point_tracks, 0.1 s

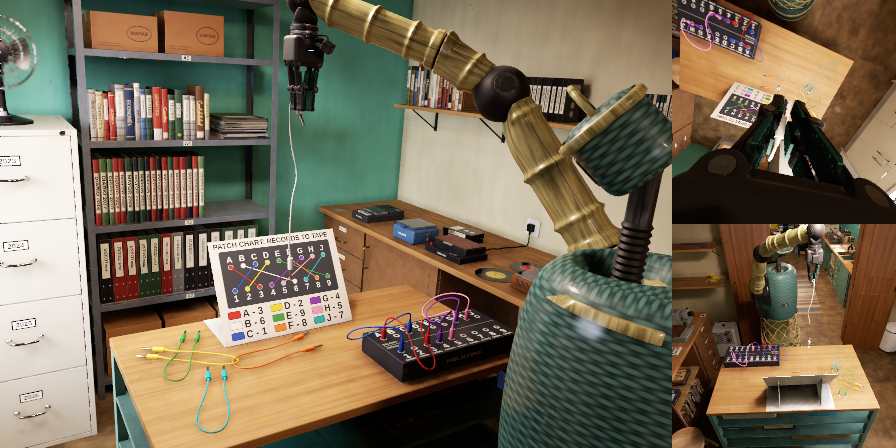R -79 -282 1299, -5 97 26, -82 11 -56, 12. Camera 1575, 5 -96 -26
0: (302.9, 48.3, 1.268)
1: (307.1, 102.1, 1.308)
2: (295.3, 101.9, 1.290)

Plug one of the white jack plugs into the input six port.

0: (302.9, 48.2, 1.268)
1: (304.9, 102.0, 1.304)
2: (297.6, 101.9, 1.293)
